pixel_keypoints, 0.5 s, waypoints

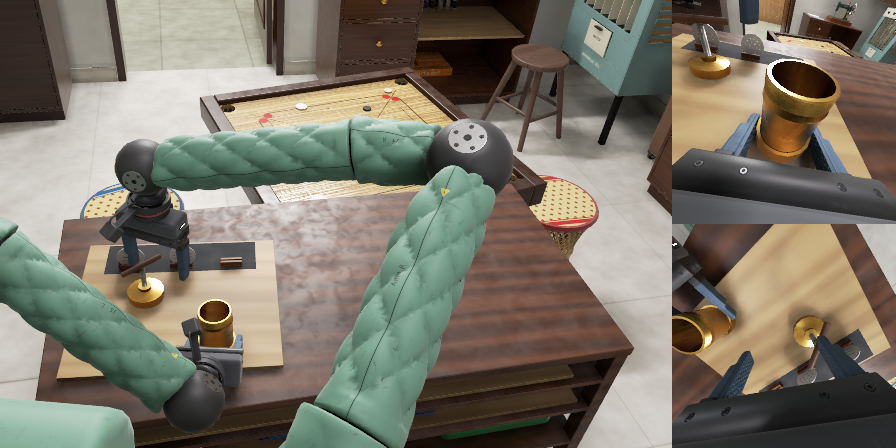R -315 73 1124, -6 78 62, -95 -24 20, 89. L -212 208 1123, -3 -24 97, 100 6 4, 67. Camera 904, 7 -78 -63

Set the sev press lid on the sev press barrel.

R295464524331552525277531521 L369719500403674500359671500
